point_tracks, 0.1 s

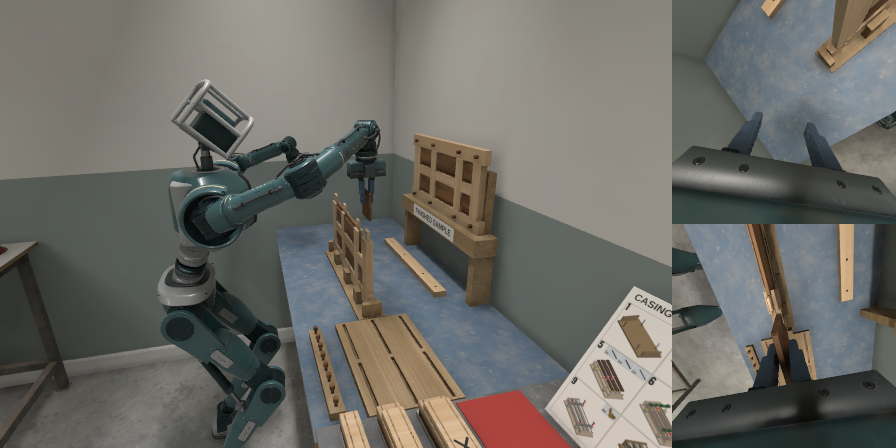R 96 -78 1192, 4 94 33, 98 -10 19, 15. L -124 -174 1730, 39 79 48, -59 61 -52, 59. Base. Camera 692, -3 -94 -33
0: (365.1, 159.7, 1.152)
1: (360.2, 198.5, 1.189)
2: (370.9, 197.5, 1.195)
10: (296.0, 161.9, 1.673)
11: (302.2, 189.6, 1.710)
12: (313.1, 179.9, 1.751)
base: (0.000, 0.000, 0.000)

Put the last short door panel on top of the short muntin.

0: (361.5, 164.4, 1.154)
1: (358.8, 202.8, 1.192)
2: (364.9, 202.2, 1.195)
10: (296.0, 161.8, 1.673)
11: (302.1, 189.5, 1.710)
12: (313.1, 179.8, 1.751)
